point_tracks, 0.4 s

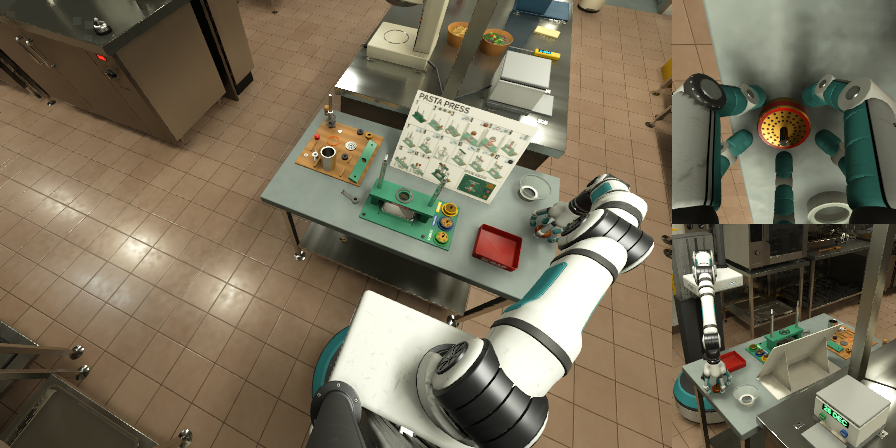R 764 22 974, 0 48 88, -20 -86 47, 62, tips 0 -39 146, 37 -12 147, 23 32 147, -23 32 147, -37 -12 147. Base. Camera 890, 0 -47 -88
0: (569.7, 212.2, 0.868)
1: (550.7, 239.0, 0.954)
2: (537.9, 219.3, 0.993)
3: (0.000, -0.039, 0.146)
4: (0.037, -0.012, 0.147)
5: (0.023, 0.032, 0.147)
6: (-0.023, 0.032, 0.147)
7: (-0.037, -0.012, 0.147)
base: (0.000, 0.000, 0.000)

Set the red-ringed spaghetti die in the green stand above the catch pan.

0: (569.9, 212.1, 0.868)
1: (550.1, 237.7, 0.956)
2: (538.8, 220.4, 0.990)
3: (0.000, -0.035, 0.147)
4: (0.032, -0.010, 0.147)
5: (0.020, 0.028, 0.147)
6: (-0.020, 0.028, 0.147)
7: (-0.032, -0.010, 0.147)
